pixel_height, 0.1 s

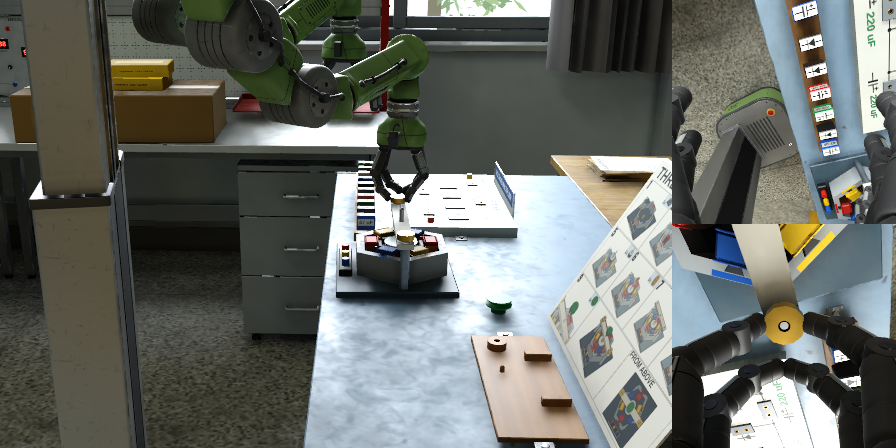R 124 456 1496, 0 100 0, -97 0 26, 22, tips 19 -18 147, 18 19 146, -18 5 142, -18 -6 142. L 18 333 1773, 0 100 0, 95 0 -32, 126, tips 18 74 147, 18 -74 147, -18 -74 147, -18 74 147. Base. Camera 574, 0 33 94, 100 0 0

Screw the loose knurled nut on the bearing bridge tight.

R403192118500556500485t500518493i500476489m500491496r500509496 L343101241 B500500500
